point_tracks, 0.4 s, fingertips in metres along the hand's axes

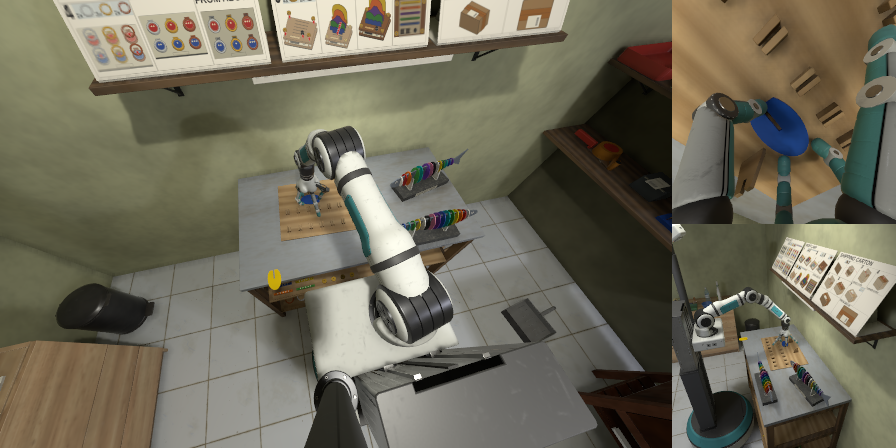R -127 -127 1094, -2 53 85, -99 8 -7, 74, tips 0 -45 147, 113 -36 129, 26 37 146, -26 36 147, -113 -37 129. Base. Head -14 59. Camera 897, 0 -51 -86
0: (306.8, 179.9, 0.992)
1: (318.7, 196.3, 1.097)
2: (299.4, 197.7, 1.091)
3 thumb: (0.000, -0.045, 0.147)
4 index: (0.113, -0.036, 0.129)
5 middle: (0.026, 0.037, 0.146)
6 ring: (-0.026, 0.036, 0.147)
7 little: (-0.113, -0.037, 0.129)
base: (0.000, 0.000, 0.000)
head: (-0.243, 1.032)

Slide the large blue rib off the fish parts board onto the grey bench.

0: (293.7, 180.9, 0.992)
1: (306.8, 197.4, 1.097)
2: (287.4, 198.5, 1.091)
5 middle: (0.027, 0.036, 0.147)
6 ring: (-0.027, 0.037, 0.147)
